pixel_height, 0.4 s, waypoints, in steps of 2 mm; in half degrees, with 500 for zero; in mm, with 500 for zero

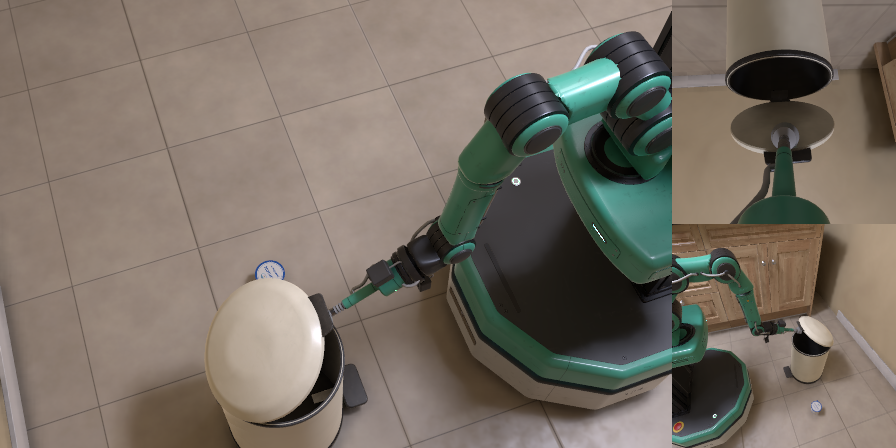R -29 1369 556, -83 42 -37, 41 0 -91, 40. Camera 1823, 0 88 48, 100 0 0

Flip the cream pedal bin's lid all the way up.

R271323258495501510500
